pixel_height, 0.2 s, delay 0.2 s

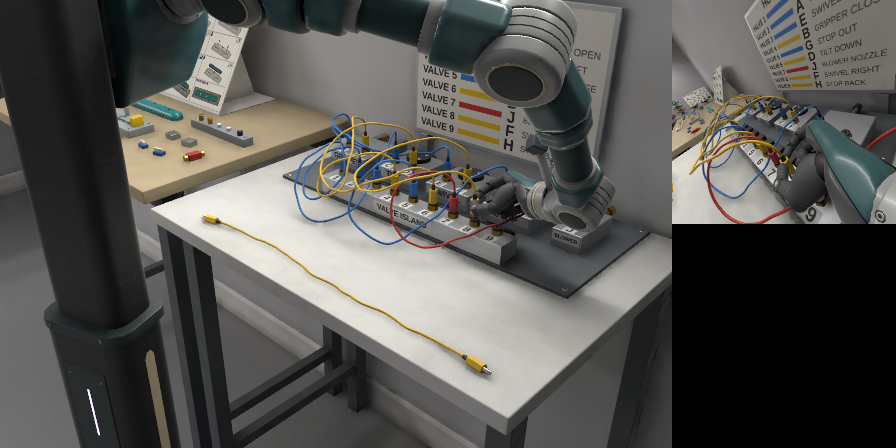R 216 520 1054, -81 51 30, 32 -5 95, 2, tips 18 35 106, 18 58 107, 7 46 62, -10 43 56, -22 42 51. Base. Camera 600, -1 46 89, 100 2 0

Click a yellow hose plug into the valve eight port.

R469209071500500500498t501511494i502490494m500500500r500500500l500500500 B500500500
